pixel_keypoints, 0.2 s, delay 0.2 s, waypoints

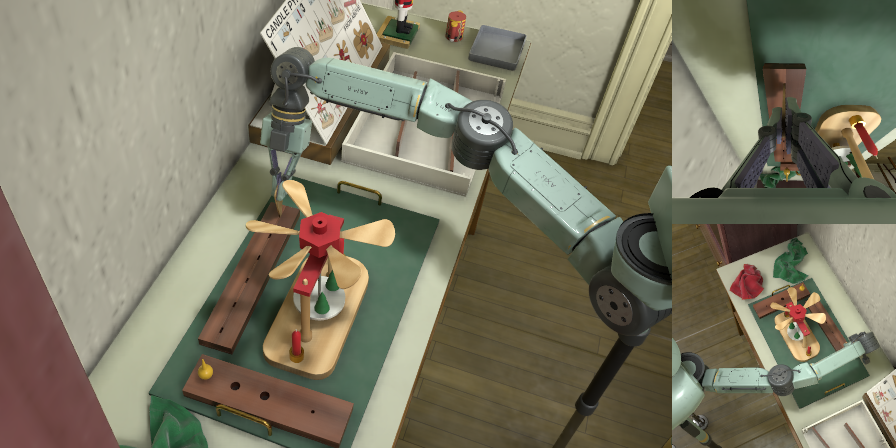R -112 -71 1432, -14 87 47, 95 25 -18, 2. Base. Camera 1910, 3 -66 -75

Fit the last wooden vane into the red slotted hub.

R450360498439443498447446499 B500500500
